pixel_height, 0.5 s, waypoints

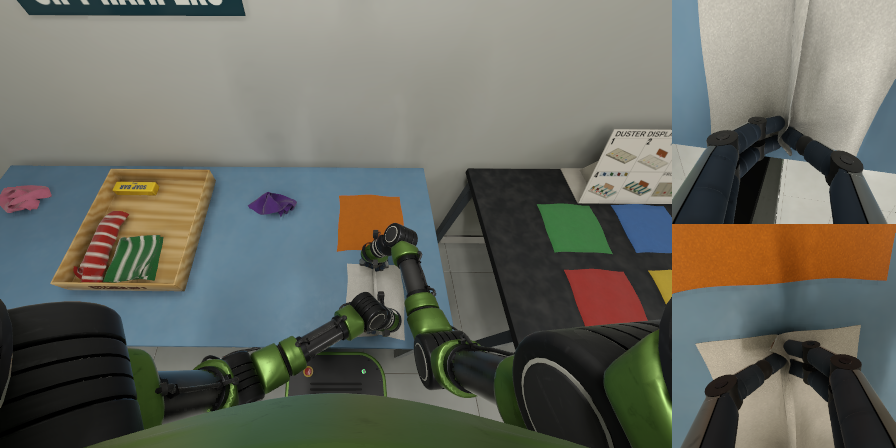R 136 958 370, 9 100 0, 100 -9 -2, 0, tips 0 -6 143, 12 8 145, -12 8 145. L 131 959 158, -9 100 0, 100 9 -2, 0, tips 0 6 143, 12 -8 145, -12 -8 145. Base. Head 0 60. Camera 989, 0 87 49, 100 0 0

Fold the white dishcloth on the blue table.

R373261069500500503500t500505498i500495498m500496498 L376325069500500497500t500495498i500504498m500505498 B500500500 E500500
